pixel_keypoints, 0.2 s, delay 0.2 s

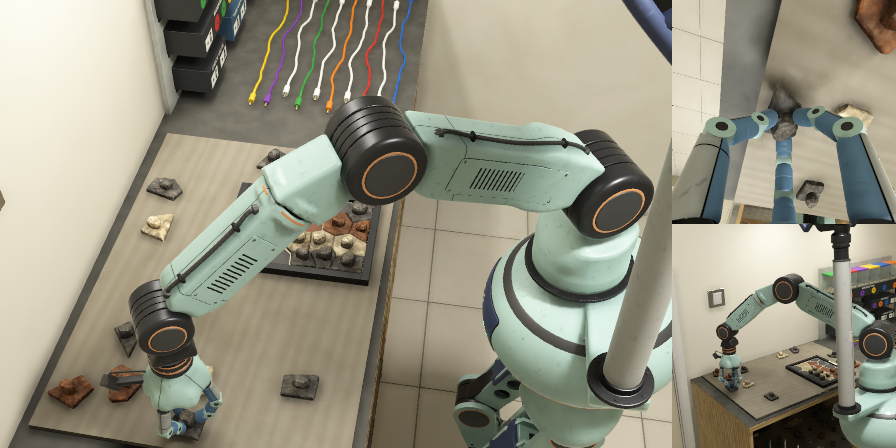R -227 291 1218, -1 68 73, 37 -67 64, 20, tips 0 -16 146, 16 10 146, -17 10 146. Base. Camera 1145, 1 -68 -73

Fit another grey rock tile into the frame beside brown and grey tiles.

R348671493355751496360729489t500512494i485490491m515493492 B500500500
